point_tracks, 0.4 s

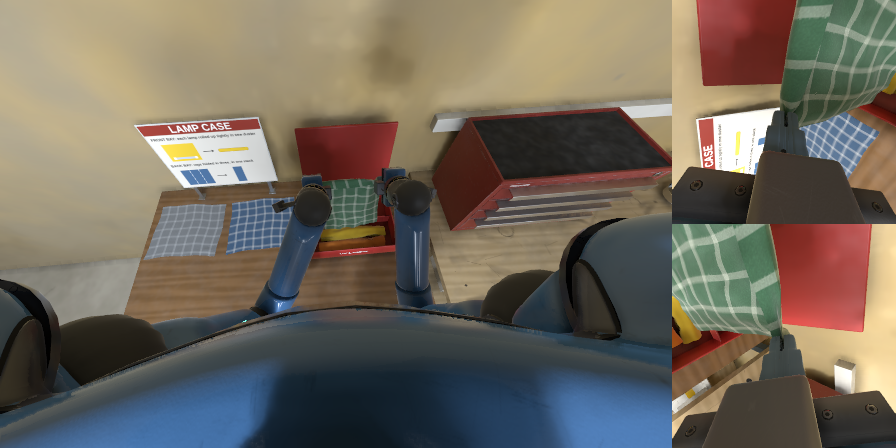R 141 -131 677, -8 -35 94, -6 -93 -35, 2. L -65 -111 668, -8 -35 93, 7 93 36, 2. Base. Head -6 63. Camera 919, 0 -46 -89
0: (394.7, 187.4, 0.565)
1: (381.7, 183.2, 0.681)
2: (381.8, 175.9, 0.673)
10: (312.5, 195.2, 0.556)
11: (313.5, 189.3, 0.671)
12: (312.7, 182.0, 0.664)
base: (0.000, 0.000, 0.000)
head: (-0.102, 1.097)

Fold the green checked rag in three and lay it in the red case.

0: (394.5, 187.2, 0.565)
1: (381.6, 182.8, 0.681)
2: (381.7, 175.9, 0.674)
10: (312.5, 195.0, 0.556)
11: (313.5, 188.9, 0.672)
12: (312.7, 182.2, 0.665)
base: (0.007, 0.000, 0.002)
